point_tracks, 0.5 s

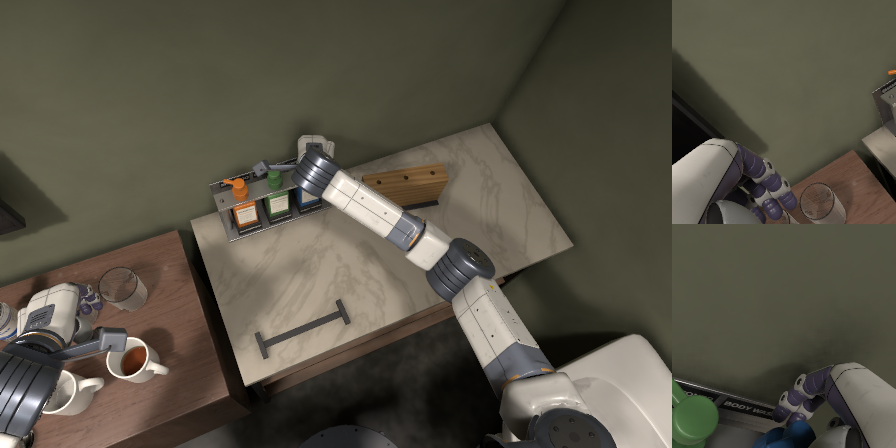R -65 -127 1043, -7 33 94, -1 -94 33, 43, tips 15 18 124, 24 76 125, 6 76 125, -10 41 65, -21 39 60. L -362 142 688, 0 33 94, 39 87 -30, 24, tips 15 -27 124, 21 -66 126, 4 -66 125, -13 -67 121, -28 -69 110. Camera 1055, 8 -43 -90
0: (306.9, 140.8, 0.930)
1: (306.1, 179.8, 1.032)
2: (306.4, 154.8, 1.053)
3: (0.015, 0.018, 0.124)
4: (0.024, 0.076, 0.125)
5: (0.006, 0.076, 0.125)
6: (-0.010, 0.041, 0.065)
7: (-0.021, 0.039, 0.060)
10: (46.8, 304.5, 0.575)
11: (97.4, 331.5, 0.681)
12: (90.7, 304.0, 0.695)
13: (0.015, -0.027, 0.124)
14: (0.021, -0.066, 0.126)
15: (0.004, -0.066, 0.125)
16: (-0.013, -0.067, 0.121)
17: (-0.028, -0.069, 0.110)

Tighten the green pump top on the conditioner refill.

0: (309.1, 129.3, 0.886)
1: (308.0, 171.4, 0.988)
2: (308.3, 145.3, 1.009)
3: (0.014, 0.017, 0.124)
6: (-0.010, 0.040, 0.066)
10: (46.9, 304.5, 0.575)
11: (97.4, 331.4, 0.681)
12: (90.7, 303.9, 0.695)
14: (0.021, -0.067, 0.126)
17: (-0.027, -0.069, 0.110)
